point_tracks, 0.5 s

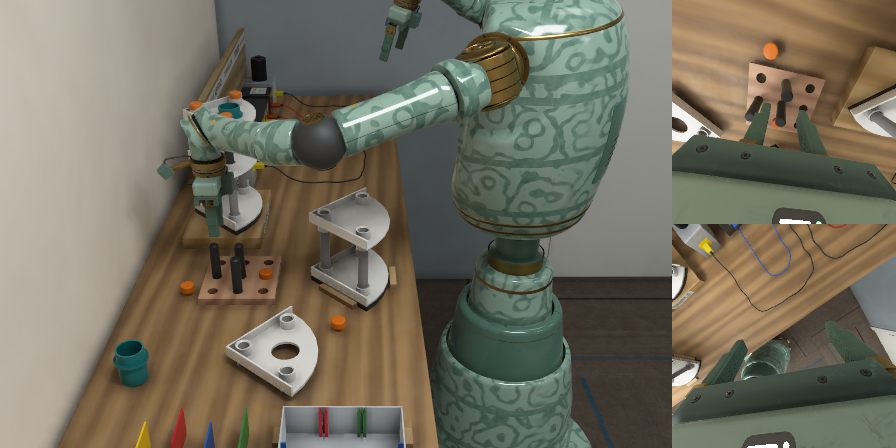R 146 -452 1878, -23 79 56, 40 -45 80, 110. L -244 3 1472, 3 88 48, 4 -48 87, 37. Base. Camera 850, -2 -88 -48
0: (404.4, 4.6, 1.810)
1: (382.5, 55.8, 1.826)
2: (399.5, 42.8, 1.930)
10: (208.4, 171.0, 1.414)
11: (217.6, 217.9, 1.497)
12: (212.5, 231.5, 1.447)
base: (0.000, 0.000, 0.000)

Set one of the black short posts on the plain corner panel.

0: (404.5, 4.6, 1.810)
1: (382.6, 55.8, 1.826)
2: (399.5, 42.8, 1.930)
10: (205.3, 175.9, 1.418)
11: (213.3, 222.4, 1.501)
12: (209.0, 236.1, 1.452)
